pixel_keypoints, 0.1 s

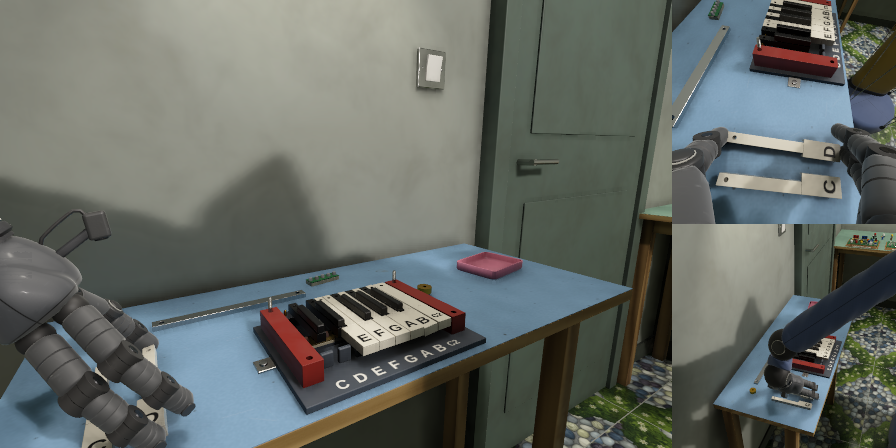R -193 153 356, 53 72 45, 55 11 -83, 138, tips 0 -83 177, 15 72 180, -15 84 177. Base. Camera 1047, -1 -98 -20

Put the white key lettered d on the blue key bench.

R212624504310688488324789525t500506502i500500500m500489503 B500500500
